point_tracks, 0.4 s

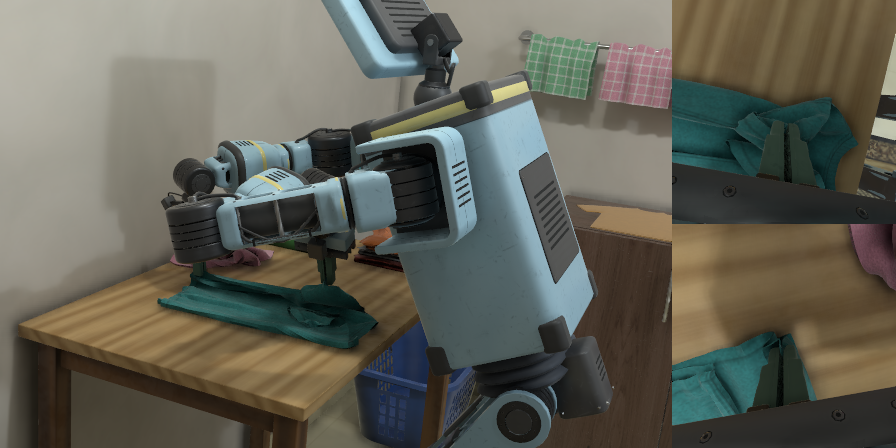R -292 96 1934, -1 91 42, 42 -38 83, 2. L -16 107 1808, 7 81 58, 91 18 -36, 3. Base. Camera 1461, 8 -96 -26
0: (195.6, 216.6, 1.884)
1: (195.9, 269.9, 1.924)
2: (201.6, 265.6, 1.943)
10: (322.6, 227.6, 1.739)
11: (332.2, 277.3, 1.804)
12: (321.8, 275.0, 1.812)
base: (0.000, 0.000, 0.000)

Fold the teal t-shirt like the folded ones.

0: (190.2, 221.7, 1.865)
1: (192.2, 274.2, 1.911)
2: (197.6, 269.6, 1.928)
10: (309.3, 243.0, 1.696)
11: (321.4, 289.9, 1.769)
12: (311.4, 287.5, 1.776)
